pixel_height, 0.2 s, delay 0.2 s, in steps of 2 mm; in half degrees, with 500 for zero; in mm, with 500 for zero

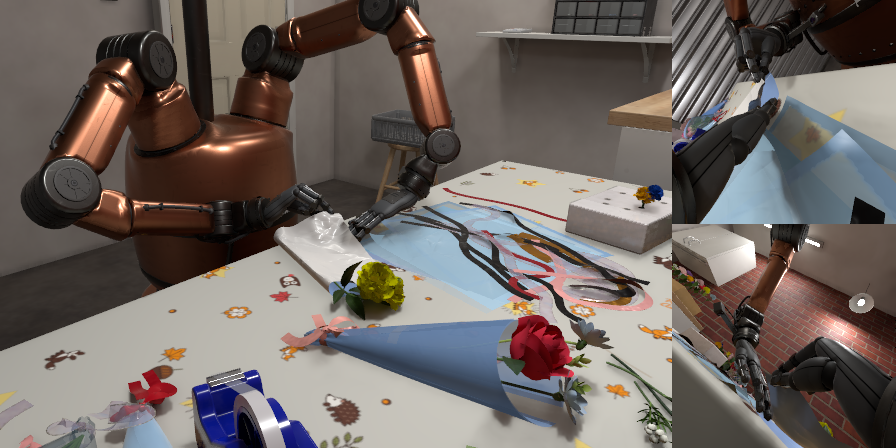R -12 351 997, 91 37 -17, 35 -93 -12, 0, tips 11 36 105, 14 43 105, 6 37 57, -8 35 51. L 89 417 1000, -7 100 -5, 86 9 49, 25, tips 46 -87 62, 22 -120 81, 4 -130 85, -15 -121 82. Camera 1148, 0 35 94, 100 -1 0

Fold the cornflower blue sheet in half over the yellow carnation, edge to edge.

R331219392497500509500t502509498i501492497m500500501r500500500 L379244365500500499498t500500500i500500499m500505505r500501501
